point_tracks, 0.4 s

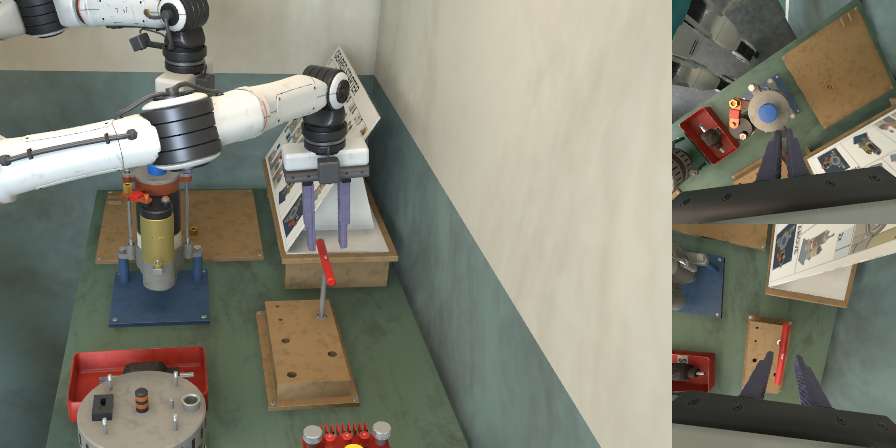R -14 26 1370, 1 88 48, 99 -9 13, 39. L -251 -103 1432, -6 88 47, 26 -44 86, 9. Base. Camera 846, 7 -88 -47
0: (324.5, 171.9, 1.313)
1: (307.8, 240.8, 1.367)
2: (344.2, 237.5, 1.374)
10: (184.8, 94.4, 1.376)
11: (189.8, 158.7, 1.445)
12: (182.9, 165.2, 1.420)
base: (0.000, 0.000, 0.000)

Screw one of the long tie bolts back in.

0: (324.3, 171.8, 1.313)
1: (307.7, 240.7, 1.366)
2: (344.0, 237.3, 1.374)
10: (184.5, 94.5, 1.375)
11: (189.9, 157.9, 1.448)
12: (180.7, 166.5, 1.414)
